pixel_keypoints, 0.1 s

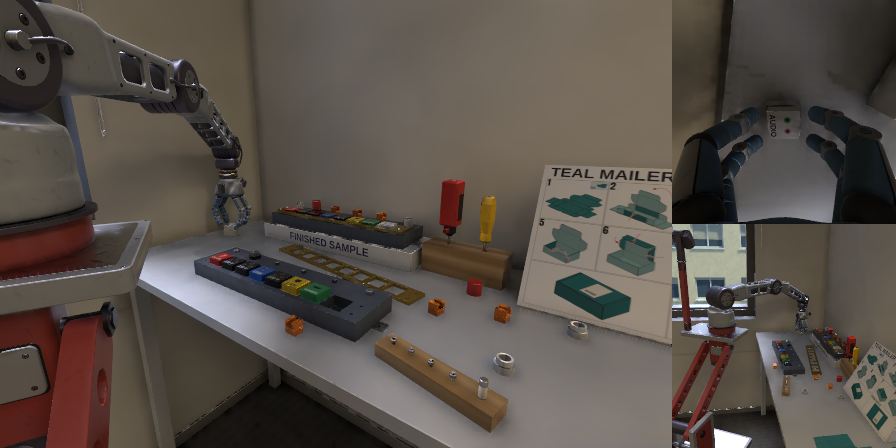R -361 -10 1142, 0 97 25, 95 8 -31, 54, tips 19 -35 146, 18 35 146, -18 35 147, -18 -35 147. Camera 324, -1 -97 -25

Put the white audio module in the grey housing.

R393447502389497501404499504t500501500i500499500m500498500r500502499
